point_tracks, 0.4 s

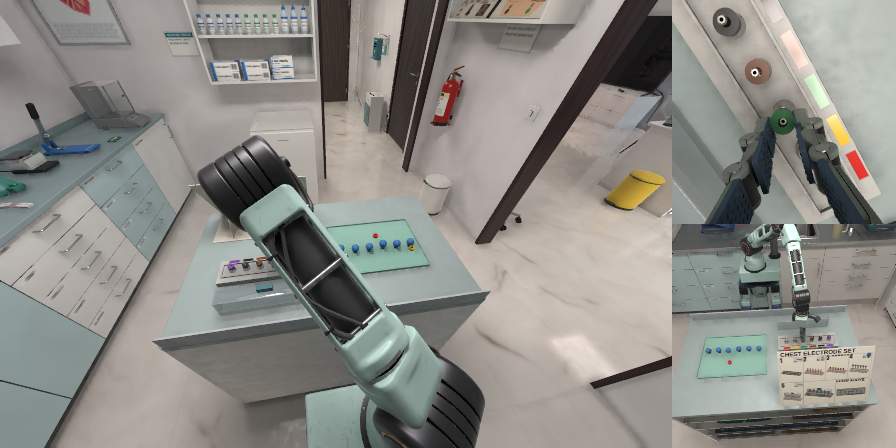R -227 115 807, -8 72 69, 10 -68 73, 21. Base. Camera 1571, 0 -73 -68
0: (267.5, 231.8, 0.725)
1: (270.1, 259.5, 0.792)
2: (273.6, 250.7, 0.822)
base: (0.000, 0.000, 0.000)

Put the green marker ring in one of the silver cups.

0: (268.5, 234.7, 0.734)
1: (271.2, 261.2, 0.804)
2: (274.1, 253.6, 0.829)
